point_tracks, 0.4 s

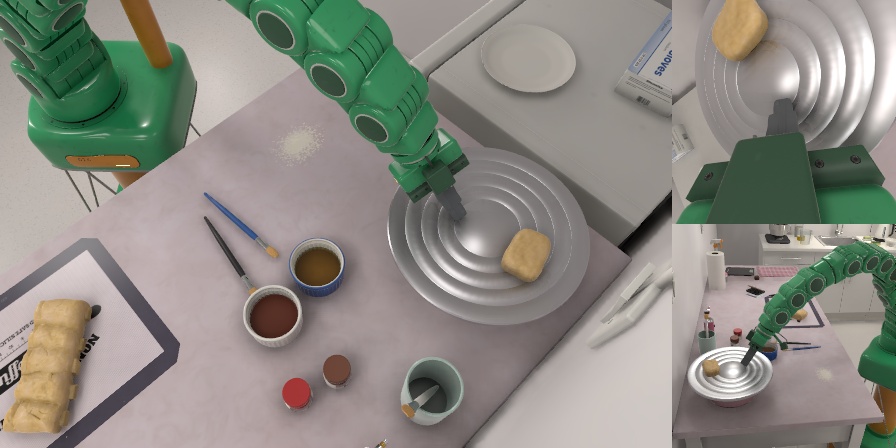R 181 -24 796, 53 61 59, -80 58 12, 0. Camera 1716, -3 -46 -89
0: (419.7, 152.9, 0.725)
1: (459.4, 203.3, 0.795)
2: (448.5, 211.0, 0.797)

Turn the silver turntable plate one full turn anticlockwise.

0: (418.0, 158.0, 0.724)
1: (457.8, 207.9, 0.794)
2: (446.7, 215.8, 0.796)
